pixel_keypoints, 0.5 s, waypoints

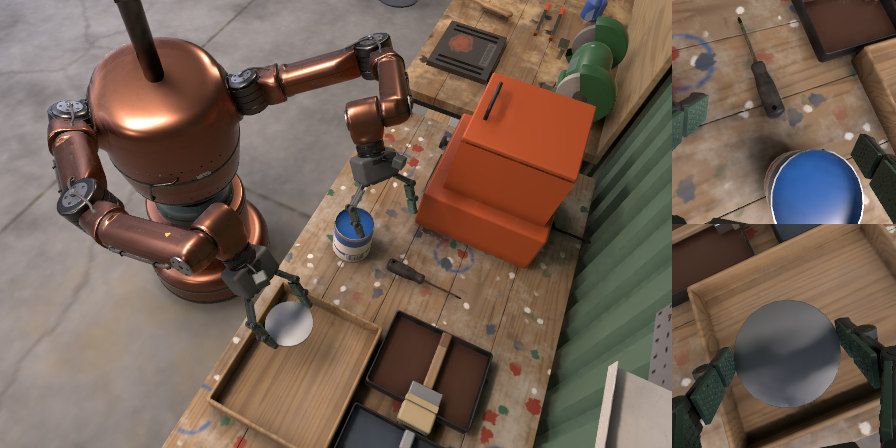R -101 207 1023, 45 75 48, -59 65 -47, 102. L 124 1 1156, 24 88 40, -87 38 -32, 138. Camera 1097, 5 -56 -83

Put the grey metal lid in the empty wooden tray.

R408647534453679521416732533 L557469468556549490581504492
